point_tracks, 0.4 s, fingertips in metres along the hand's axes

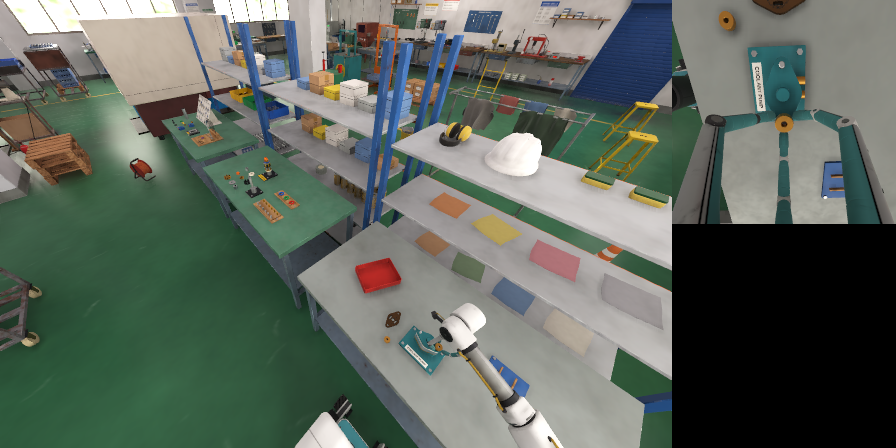R 427 510 930, 0 70 71, 99 -12 11, 31, tips 0 -22 199, 19 12 200, -19 11 200. Base. Camera 1988, 0 -71 -71
0: (448.1, 335.9, 0.845)
1: (432.1, 347.0, 0.927)
2: (443.6, 344.9, 0.933)
3 thumb: (0.000, -0.022, 0.199)
4 index: (0.019, 0.012, 0.200)
5 middle: (-0.019, 0.011, 0.200)
base: (0.000, 0.000, 0.000)

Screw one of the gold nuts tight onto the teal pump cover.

0: (448.3, 335.8, 0.845)
1: (438.0, 353.0, 0.911)
2: (437.8, 339.1, 0.948)
3 thumb: (0.000, -0.023, 0.200)
4 index: (0.021, 0.012, 0.200)
5 middle: (-0.020, 0.012, 0.200)
